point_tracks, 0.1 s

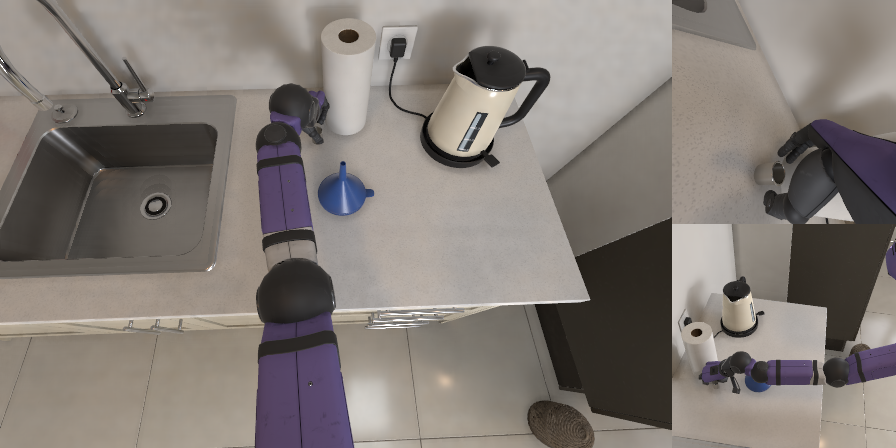R -48 -236 746, 34 30 89, -24 -89 39, 47, tips 15 17 122, 24 78 123, 6 78 123, -9 31 78, -18 32 70. Base. Camera 626, 0 -40 -92
0: (293.8, 95.8, 0.638)
1: (318.8, 138.9, 0.733)
2: (313.1, 118.4, 0.759)
3: (0.015, 0.017, 0.122)
4: (0.024, 0.078, 0.123)
5: (0.006, 0.078, 0.123)
6: (-0.009, 0.031, 0.078)
7: (-0.018, 0.032, 0.070)
base: (0.000, 0.000, 0.000)

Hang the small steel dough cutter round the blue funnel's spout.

0: (294.7, 100.6, 0.650)
1: (319.1, 142.4, 0.745)
2: (313.4, 122.0, 0.770)
6: (-0.009, 0.031, 0.079)
7: (-0.017, 0.032, 0.071)
